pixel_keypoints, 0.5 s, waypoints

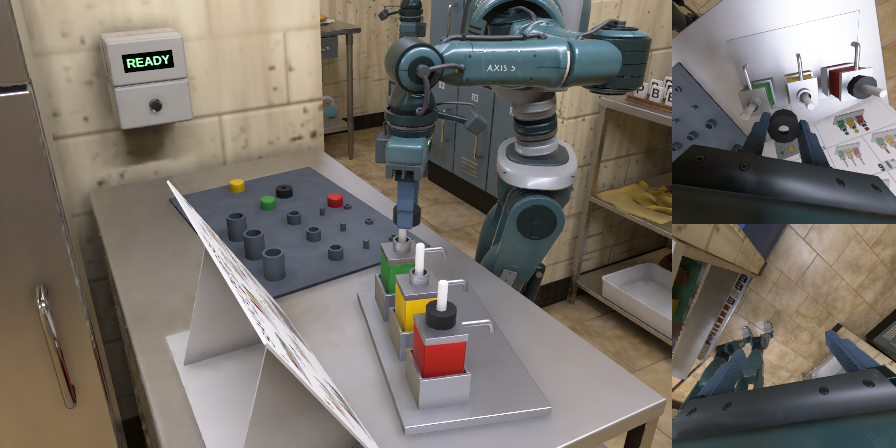R 217 -477 1803, 2 89 45, 25 -44 86, 110. L 102 -16 865, 2 89 45, -25 44 -86, 38. Base. Camera 1475, -2 -89 -45

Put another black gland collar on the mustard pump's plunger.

R573196500 L589383462583520465585494462 B500500500
